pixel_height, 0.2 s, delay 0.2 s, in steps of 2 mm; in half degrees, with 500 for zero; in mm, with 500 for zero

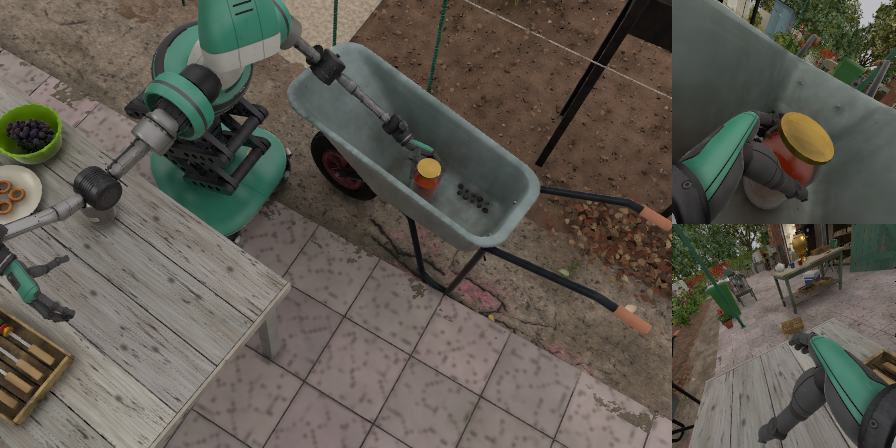R -565 1395 541, 78 58 22, 27 0 -96, 96, tips 15 -25 115, 21 119 116, 4 119 117, -13 120 114, -28 115 94. L 424 1867 1180, 11 42 -90, -99 3 -11, 94, tips 17 10 124, 22 -99 125, 5 -98 125, -13 -97 122, -28 -92 108. Camera 2331, 4 89 46, 100 -5 0

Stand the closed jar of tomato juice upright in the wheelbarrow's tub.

R069285468500500500500t500500500i500500500m500499501r500500500l500501499 L425174228501500502485t501448500i499533501m500519500r500506501l500500500
